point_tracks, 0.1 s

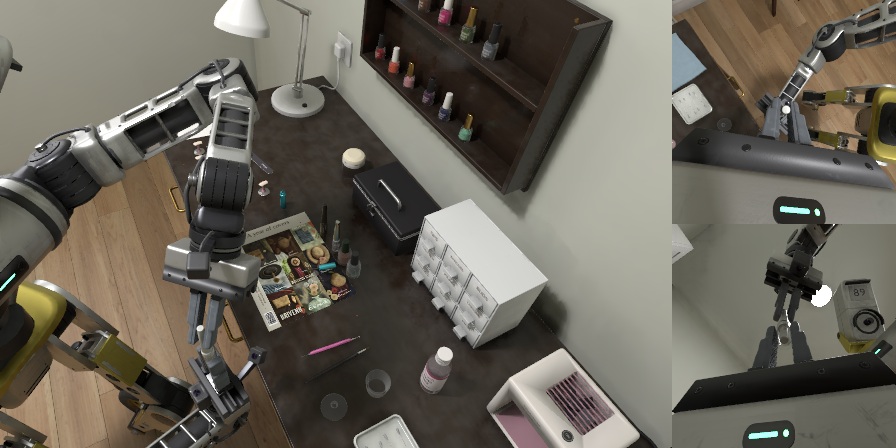R -182 192 677, 5 -65 -76, -63 -61 48, 19. L -178 149 627, -20 95 25, -96 -25 16, 11. Camera 889, 5 -65 -75
0: (220.7, 388.2, 0.767)
1: (216.2, 366.4, 0.667)
2: (202.6, 346.2, 0.686)
10: (214.1, 251.0, 0.597)
11: (191.1, 331.1, 0.630)
12: (212.4, 337.8, 0.625)

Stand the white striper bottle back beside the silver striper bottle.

0: (220.6, 388.4, 0.767)
1: (212.8, 361.6, 0.672)
2: (205.9, 351.2, 0.681)
10: (214.3, 251.0, 0.598)
11: (194.9, 332.3, 0.629)
12: (208.5, 336.6, 0.626)
